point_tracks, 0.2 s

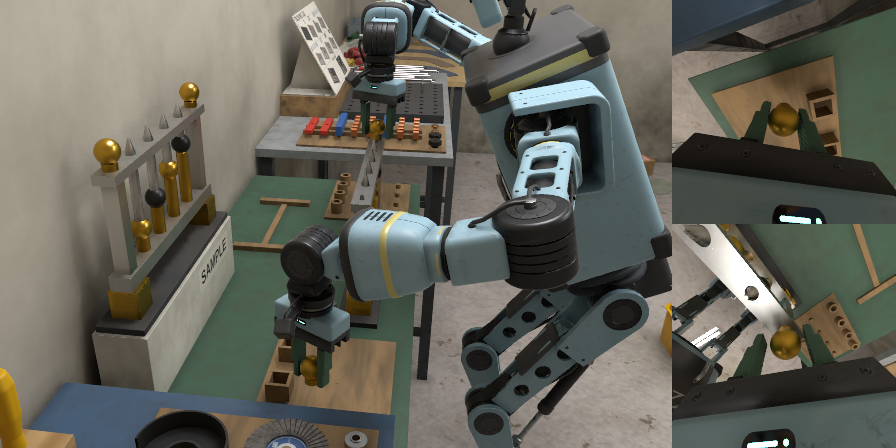R 95 -214 1468, -1 90 44, -84 -24 49, 51. L -39 233 1001, -2 91 42, -79 -27 55, 36. Base. Camera 718, 0 -90 -44
0: (378.3, 78.0, 1.415)
1: (390.1, 132.7, 1.451)
2: (363.1, 127.4, 1.486)
10: (310.6, 306.1, 0.951)
11: (296.8, 364.5, 1.016)
12: (324.5, 378.7, 0.985)
base: (0.000, 0.000, 0.000)

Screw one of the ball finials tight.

0: (378.2, 78.1, 1.416)
1: (390.1, 132.8, 1.451)
2: (363.0, 127.4, 1.486)
10: (318.3, 274.5, 0.968)
11: (312.9, 337.8, 1.024)
12: (322.8, 342.5, 1.013)
